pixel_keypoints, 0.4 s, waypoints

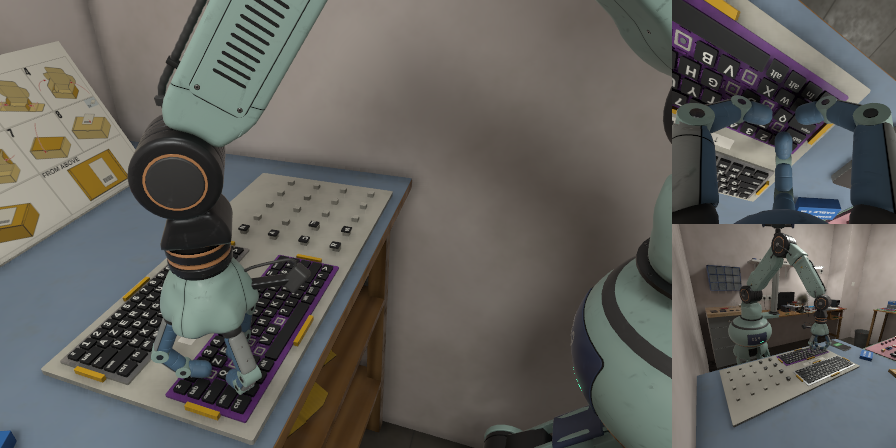R -124 164 534, 3 85 52, -32 50 -80, 26, tips 0 -21 132, 18 10 133, -19 10 133. Base. Camera 435, -2 -85 -52

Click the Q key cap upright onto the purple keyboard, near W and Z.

R375592507417686511396739509t500500500i500500500m501500500
